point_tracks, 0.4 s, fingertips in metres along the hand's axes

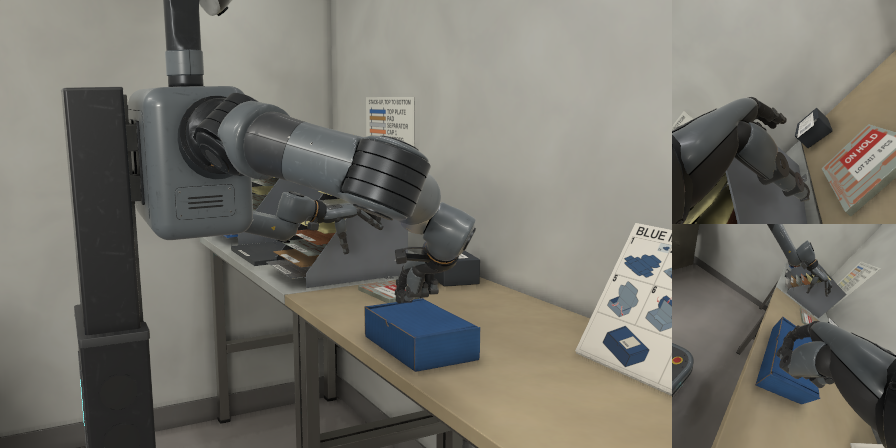R 153 164 1364, 0 95 31, -24 -30 92, 0, tips 35 77 94, 30 110 121, 6 40 65, -13 38 59. L 72 34 1982, 52 73 45, -78 62 -11, 96, tips 17 13 122, 29 -102 125, 6 -107 124, -18 -107 121. Base. Camera 1344, -2 -98 -18
0: (417.7, 250.0, 1.327)
1: (417.2, 311.4, 1.355)
2: (413.6, 307.1, 1.373)
3 thumb: (0.035, 0.077, 0.094)
4 index: (0.030, 0.110, 0.121)
5 middle: (0.006, 0.040, 0.065)
6 ring: (-0.013, 0.038, 0.059)
10: (338.9, 203.3, 1.929)
11: (344.9, 248.5, 1.976)
12: (377.4, 222.5, 1.989)
13 thumb: (0.017, 0.013, 0.122)
14 index: (0.029, -0.102, 0.125)
15 middle: (0.006, -0.107, 0.124)
16 ring: (-0.018, -0.107, 0.121)
base: (0.000, 0.000, 0.000)

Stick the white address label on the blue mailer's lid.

0: (421.0, 251.4, 1.329)
1: (420.0, 312.8, 1.357)
2: (416.4, 308.5, 1.375)
5 middle: (0.006, 0.040, 0.066)
10: (341.8, 204.2, 1.930)
11: (347.4, 249.5, 1.977)
12: (380.0, 223.7, 1.990)
14 index: (0.029, -0.106, 0.123)
base: (0.086, -0.003, -0.079)
